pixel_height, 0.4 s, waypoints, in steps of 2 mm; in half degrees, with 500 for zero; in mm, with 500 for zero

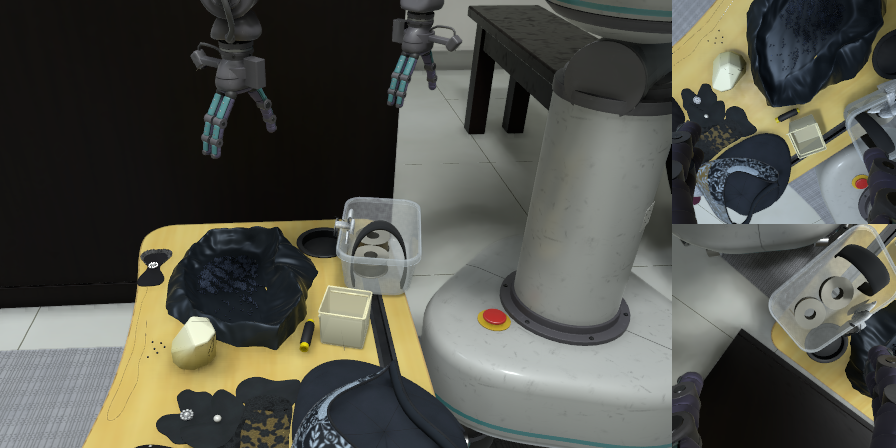R 120 295 874, 0 100 0, -65 0 -76, 83, tips 0 -50 96, 8 49 97, -8 49 97. L -109 286 678, 0 100 0, 64 0 77, 83, tips 0 49 96, 8 -48 97, -8 -48 97. Camera 838, 1 52 86, 100 -1 0

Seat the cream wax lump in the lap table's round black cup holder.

R446081271500500500500 L233159264503473507488t500492501i500508501m500508501
